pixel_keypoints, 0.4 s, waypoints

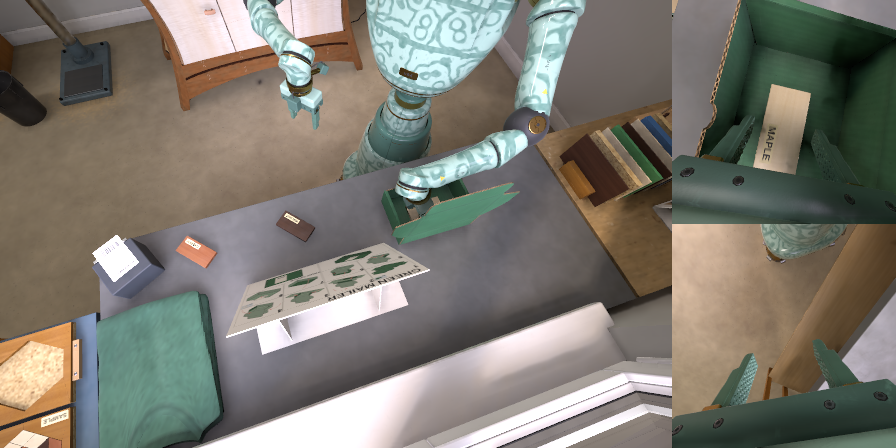R -96 -321 919, 0 37 93, 85 49 -19, 70. L 275 -56 921, 41 21 89, 30 89 -35, 72. Base. Camera 872, 0 -37 -93

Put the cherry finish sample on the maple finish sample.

R464296500 L592424416604467425591426428 B500500500
